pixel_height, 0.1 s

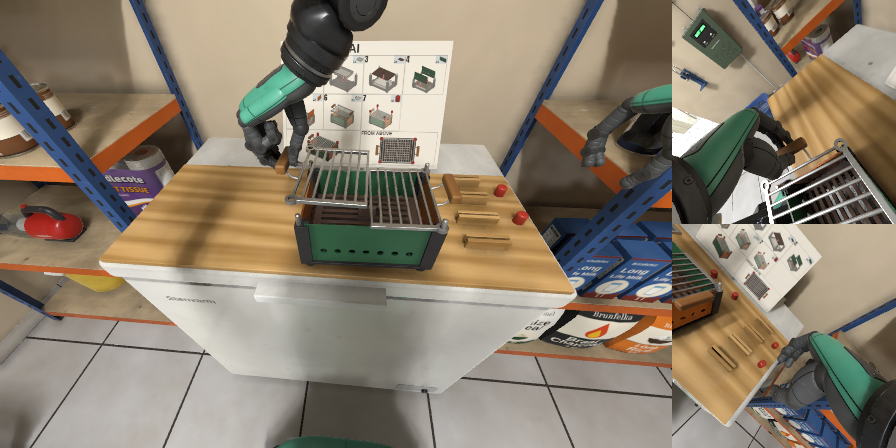R 381 206 301, 0 100 0, -16 0 99, 36, tips 15 21 124, 24 73 125, 6 72 125, -10 41 65, -21 39 59. L -86 209 346, 2 100 0, 99 -2 -12, 9, tips 16 -32 124, 24 -56 126, 6 -56 125, -10 -43 56, -22 -42 51. Base. Head 5 36. Camera 401, -1 72 70, 100 2 0

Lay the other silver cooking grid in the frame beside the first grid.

R612167195t500500500i500500500m500501500l500500500 L283162183500496499491t510446460i492533480m498527481r500500500l501501501 B500500500
